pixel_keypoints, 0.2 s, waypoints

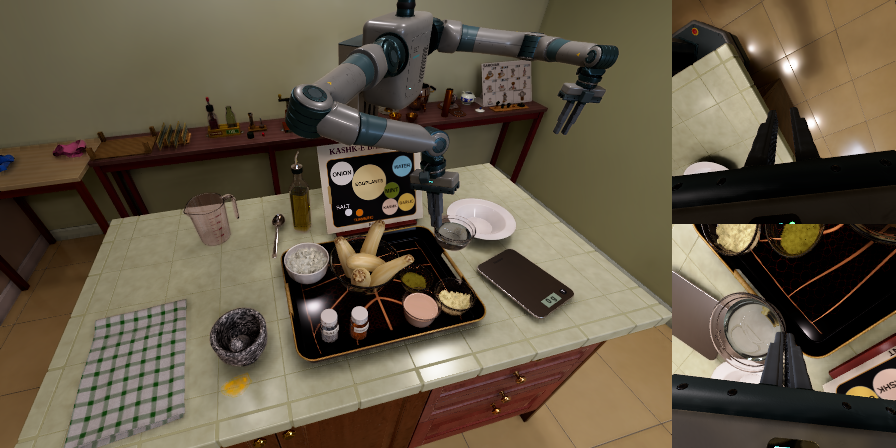R 310 -5 1008, 21 83 52, -77 -18 61, 4. L 864 -359 1254, -7 76 65, 100 9 -1, 20. Base. Camera 777, -1 -76 -65

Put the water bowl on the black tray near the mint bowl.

R574440509579492511575491505 L739313500 B500500500
